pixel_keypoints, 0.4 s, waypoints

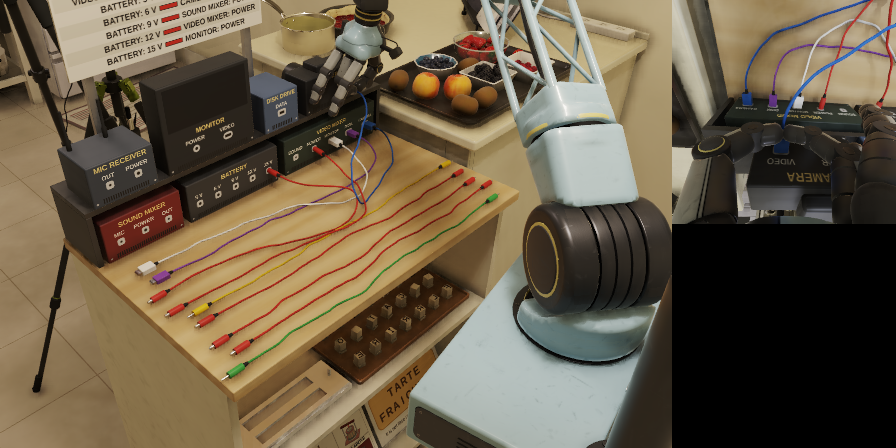R 44 -315 1564, -13 75 65, -68 40 -61, 0, tips 0 -13 159, 30 104 172, 0 8 161, -30 104 171. Camera 832, 0 -81 -59

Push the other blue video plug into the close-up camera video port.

R526230500522297503512303497t500492499i500520486m500511499r500520486
